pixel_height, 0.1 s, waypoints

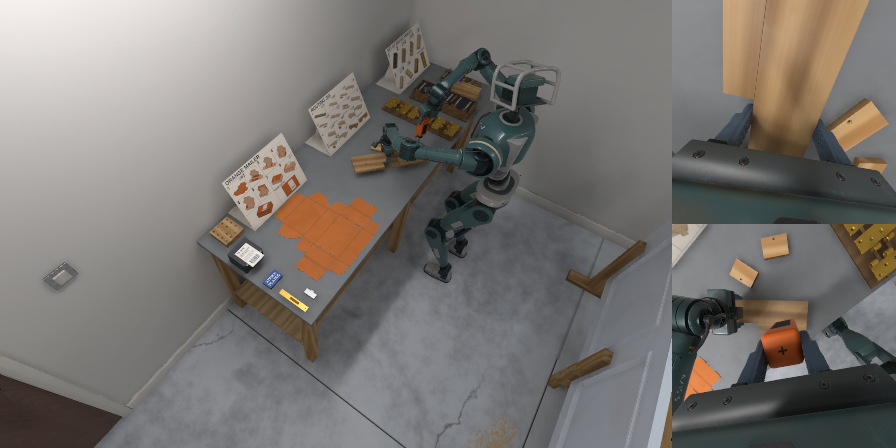R 466 1304 1539, -10 97 20, 89 0 46, 42. L 296 1563 1528, -1 100 0, -23 0 97, 76. Base. Camera 1614, 1 82 57, 100 -1 0

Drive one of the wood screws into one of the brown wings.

R423120305500500500490 L384157049501501500490 B500500500
